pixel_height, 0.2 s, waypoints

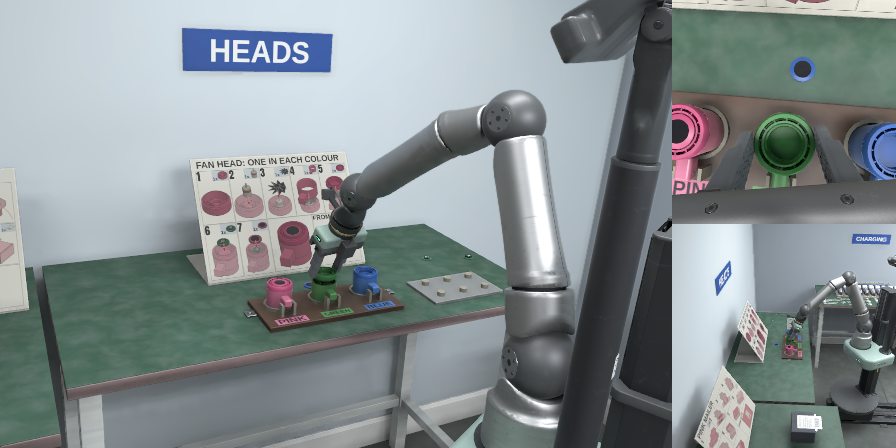R 11 560 1336, -25 90 35, 81 0 59, 54. Base. Camera 644, 2 32 95, 100 -6 0

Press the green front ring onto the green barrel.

R324270080500500500490 B500500500
